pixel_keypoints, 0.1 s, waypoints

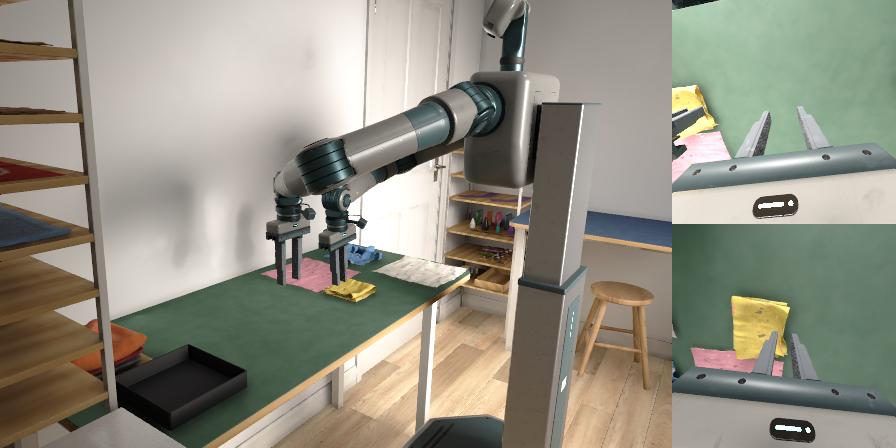R 11 171 1620, 4 95 32, -62 27 -74, 24. L -129 147 1442, -2 97 24, -60 18 -78, 50. Base. Camera 1396, 2 -97 -24

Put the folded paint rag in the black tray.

R504521505511571506500579503 L456514507 B500499500
